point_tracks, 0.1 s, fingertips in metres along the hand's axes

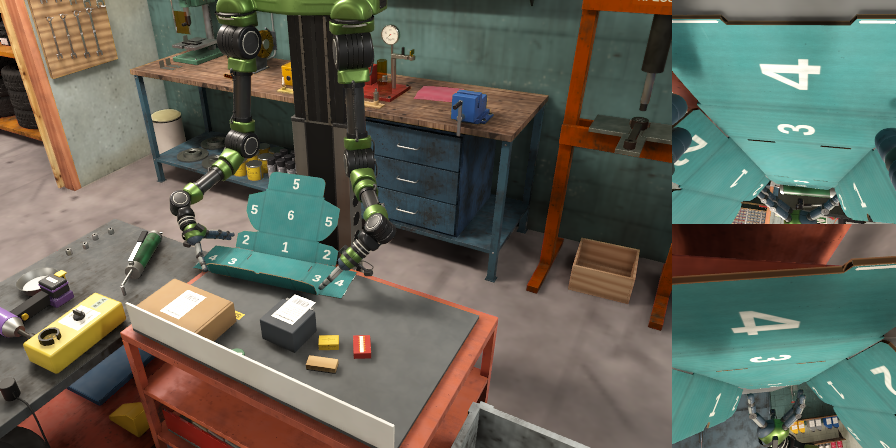R -405 107 2023, 75 63 17, 27 -53 80, 126, tips 0 -102 127, 12 103 129, -12 103 129. L -8 161 1866, -48 49 72, -51 52 -69, 118, tips 0 68 146, 12 -67 146, -12 -67 147. Base. Camera 1968, -4 -86 -52
0: (193.0, 231.9, 2.003)
1: (211.0, 265.7, 1.964)
2: (228.8, 241.8, 2.081)
3 thumb: (0.000, -0.102, 0.127)
4 index: (0.012, 0.103, 0.129)
5 middle: (-0.012, 0.103, 0.129)
10: (351.1, 255.8, 1.779)
11: (321.4, 285.0, 1.818)
12: (343.1, 260.6, 1.914)
13 thumb: (0.000, 0.068, 0.146)
14 index: (0.012, -0.067, 0.146)
15 middle: (-0.012, -0.067, 0.147)
base: (0.000, 0.000, 0.000)

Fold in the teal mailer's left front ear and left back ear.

0: (200.0, 234.7, 2.000)
1: (216.6, 269.3, 1.960)
2: (235.9, 245.2, 2.075)
3 thumb: (0.000, -0.098, 0.130)
4 index: (0.012, 0.100, 0.131)
5 middle: (-0.012, 0.100, 0.131)
10: (351.4, 260.1, 1.788)
11: (321.8, 289.2, 1.827)
12: (343.3, 264.7, 1.923)
